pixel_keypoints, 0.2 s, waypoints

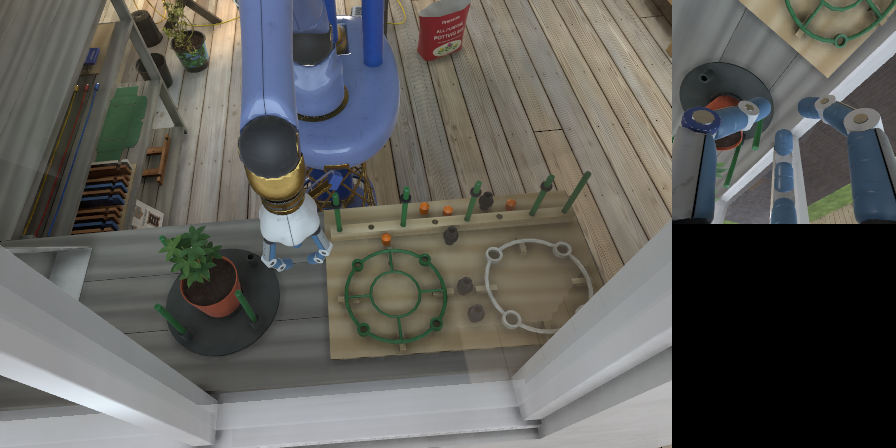R -62 48 751, 7 56 83, 19 81 -56, 29, tips 0 -23 146, 20 12 146, -20 11 146. Base. Camera 887, -7 -54 -84

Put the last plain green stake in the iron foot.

R485458497489504500494544496t500500500i500500500m500500500 B500500500
